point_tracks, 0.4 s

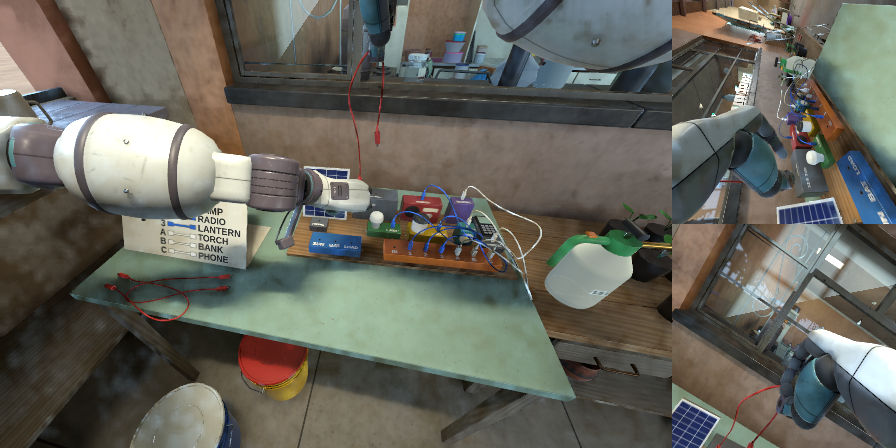R 70 -306 429, 8 29 95, 11 -95 29, 0, tips 24 48 134, 28 64 136, 9 56 79. L 33 -46 606, 8 4 100, -99 10 8, 11, tips 21 -36 153, 23 -81 155, 9 -54 93. Base. Camera 585, 0 -75 -66
0: (382.5, -42.1, 0.315)
1: (374.7, 53.0, 0.426)
2: (375.4, 44.5, 0.432)
3: (0.024, 0.048, 0.134)
4: (0.028, 0.064, 0.136)
5: (0.009, 0.056, 0.079)
10: (346.7, 197.0, 0.486)
11: (342.2, 204.9, 0.607)
12: (354.6, 203.6, 0.604)
13: (0.021, -0.036, 0.153)
14: (0.023, -0.081, 0.155)
15: (0.009, -0.054, 0.093)
base: (0.000, 0.000, 0.000)

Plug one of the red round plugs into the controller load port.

0: (382.5, -40.6, 0.315)
1: (374.7, 54.1, 0.427)
2: (375.5, 45.6, 0.432)
3: (0.025, 0.054, 0.131)
4: (0.029, 0.060, 0.133)
5: (0.009, 0.055, 0.080)
10: (346.1, 197.4, 0.487)
11: (341.7, 205.3, 0.608)
12: (354.3, 203.9, 0.605)
13: (0.022, -0.036, 0.153)
14: (0.023, -0.080, 0.155)
